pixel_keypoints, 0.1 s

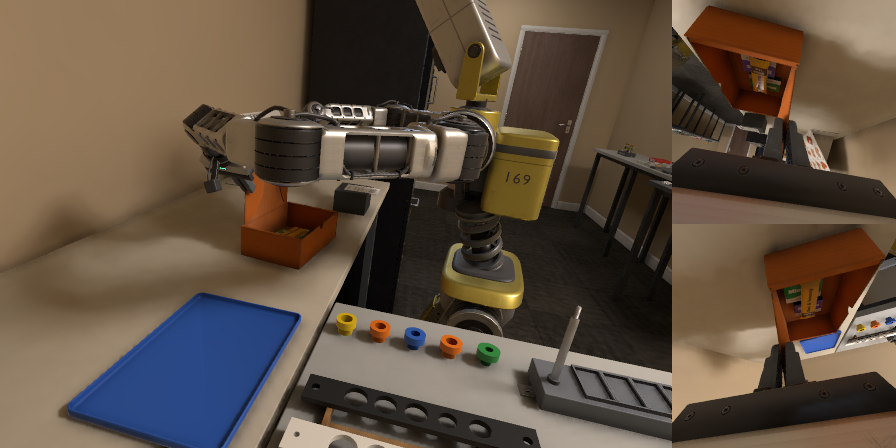R -135 -143 1079, -32 87 -38, 93 21 -31, 7. L -204 -87 905, 19 45 87, -93 -21 31, 7. Base. Camera 1277, 9 -93 -34

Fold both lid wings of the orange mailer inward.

R462370498441419499453423496 L387395511406440508413442511 B500500500
